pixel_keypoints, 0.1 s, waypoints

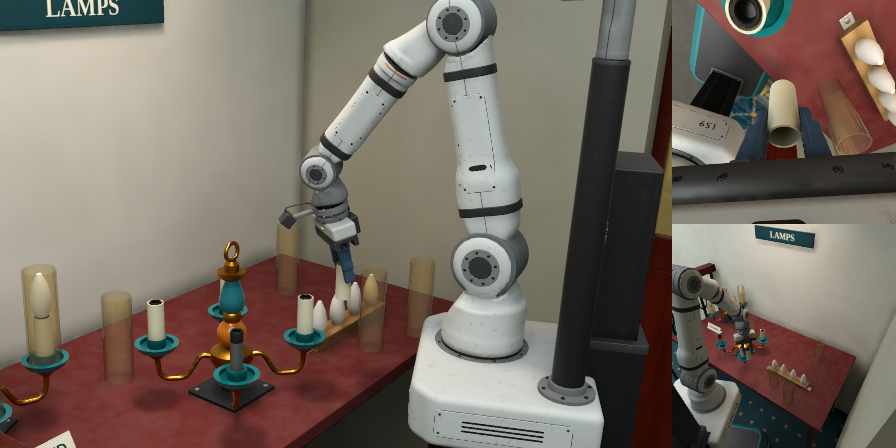R 18 96 1627, 20 90 38, -37 -29 88, 30. Camera 809, 4 -95 -30

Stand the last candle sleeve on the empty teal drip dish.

R480470476497560478489549476
